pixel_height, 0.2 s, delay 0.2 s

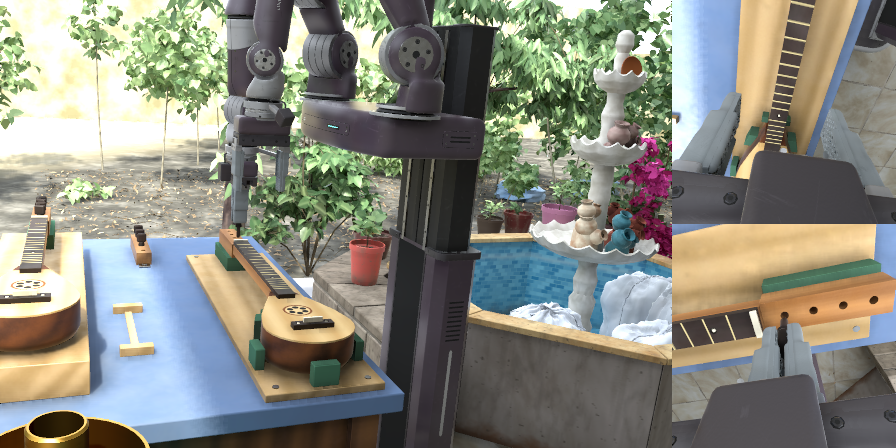R -183 318 1389, 0 100 0, -36 0 93, 8. L -126 214 1217, 0 100 0, 93 0 36, 70. Base. Camera 445, 2 22 97, 100 -8 0

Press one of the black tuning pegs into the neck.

R237218122500500500493 L258183231500500500500 B500500500
